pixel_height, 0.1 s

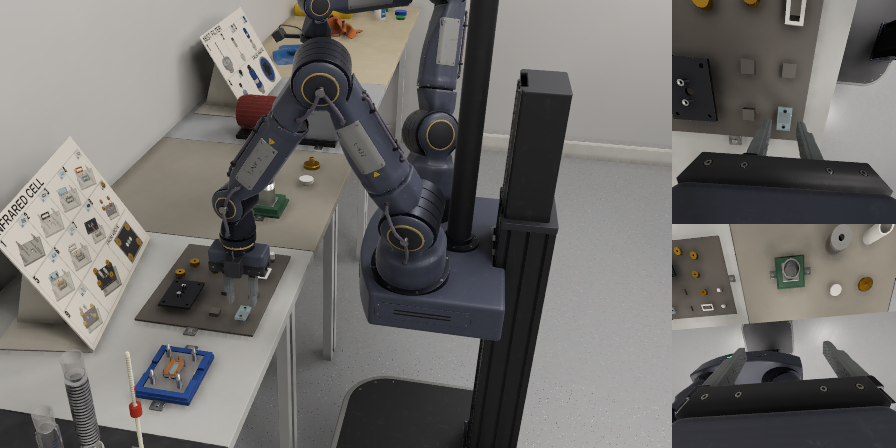R -39 587 1603, 0 100 0, 20 0 98, 110. L -178 851 1186, 0 100 0, 98 0 -19, 35. Base. Camera 900, 1 50 87, 100 -1 0

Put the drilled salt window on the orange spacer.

R315099314500500500500 L241298047500500500500 B500500500
